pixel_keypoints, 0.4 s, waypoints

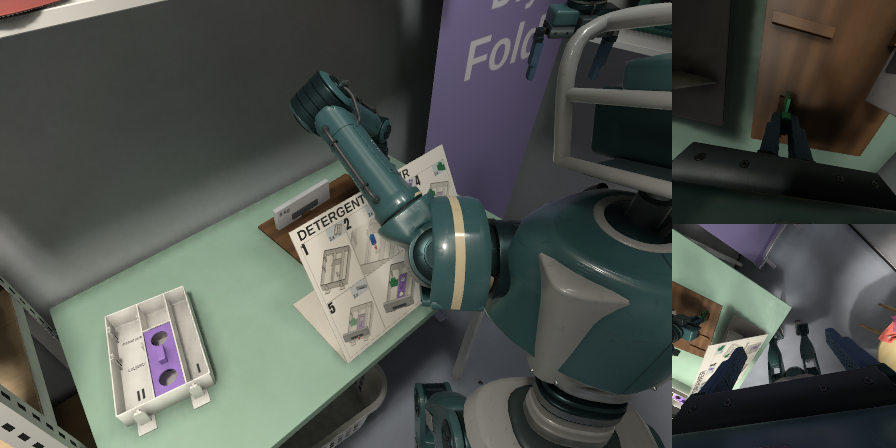R 453 -303 799, 5 73 69, 100 2 -9, 110. L 99 -74 1085, 4 72 69, -68 -49 55, 12. Base. Camera 761, -5 -73 -69

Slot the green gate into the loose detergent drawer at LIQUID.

L536397491533450489538455495 B500500500
